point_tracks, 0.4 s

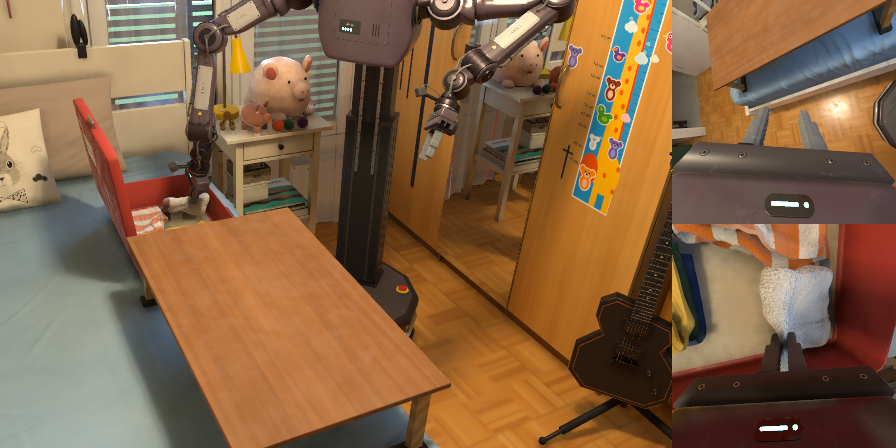R -484 -85 2355, -27 72 64, -43 -68 59, 8. L 242 -186 1850, -40 91 -11, -20 3 98, 39. Base. Camera 1751, 6 -87 -49
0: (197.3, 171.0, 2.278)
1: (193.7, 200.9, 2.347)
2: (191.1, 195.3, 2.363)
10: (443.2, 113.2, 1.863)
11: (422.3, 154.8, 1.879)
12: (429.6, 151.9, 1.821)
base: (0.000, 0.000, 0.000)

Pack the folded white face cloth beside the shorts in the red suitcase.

0: (200.6, 182.4, 2.261)
1: (196.5, 210.0, 2.338)
2: (194.3, 204.8, 2.351)
